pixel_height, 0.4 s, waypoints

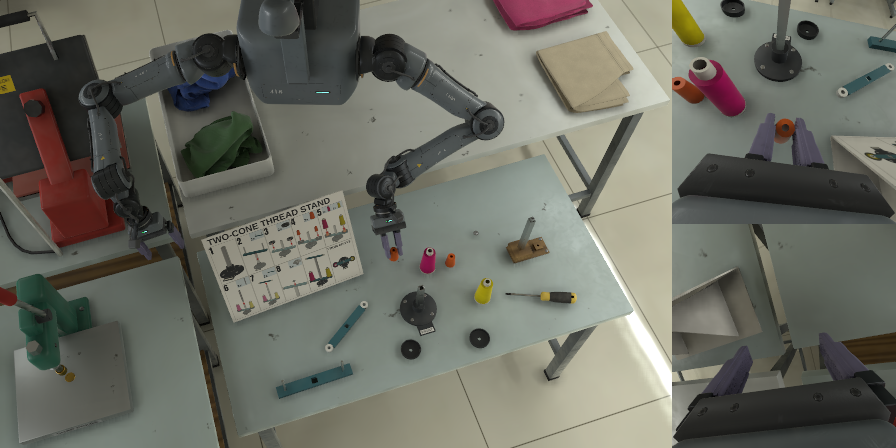R -576 1726 937, 27 94 -19, -95 23 -21, 94. L 93 1828 963, 17 73 -66, -97 0 -25, 27. Base. Camera 1899, -4 86 50, 100 4 0

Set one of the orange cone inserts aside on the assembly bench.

R164248174500500500500 L387246055500496500494
